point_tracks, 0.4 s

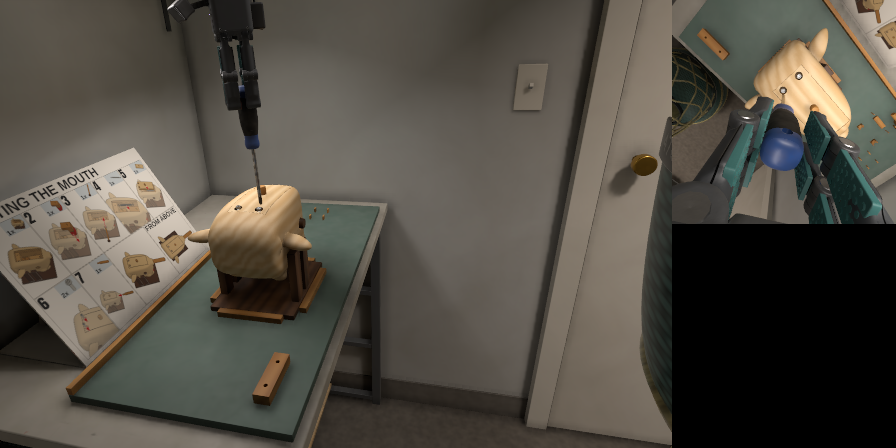R -150 -205 690, 6 90 43, -28 -39 87, 31. Base. Camera 1329, -4 -91 -42
0: (228.4, 10.2, 0.639)
1: (242.1, 96.2, 0.668)
2: (239.2, 91.9, 0.713)
base: (0.000, 0.000, 0.000)

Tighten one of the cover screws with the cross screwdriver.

0: (229.7, 10.5, 0.636)
1: (247.3, 94.7, 0.684)
2: (236.7, 94.6, 0.691)
